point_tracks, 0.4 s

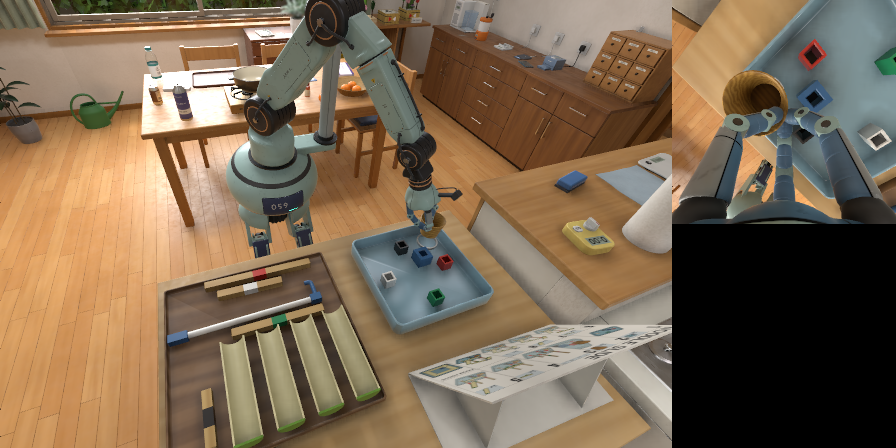R 262 4 966, 26 73 64, -75 57 -34, 0, tips 0 -9 146, 5 4 146, -6 4 146. Base. Camera 773, 5 -72 -70
0: (420.7, 192.0, 0.889)
1: (426.9, 222.3, 0.969)
2: (422.4, 226.2, 0.962)
3: (0.000, -0.009, 0.146)
4: (0.005, 0.004, 0.146)
5: (-0.006, 0.004, 0.146)
base: (0.000, 0.000, 0.000)

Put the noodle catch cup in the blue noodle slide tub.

0: (420.1, 194.5, 0.896)
1: (426.7, 224.0, 0.976)
2: (421.8, 228.3, 0.969)
3: (0.000, 0.004, 0.139)
4: (-0.010, -0.005, 0.135)
5: (0.009, -0.006, 0.135)
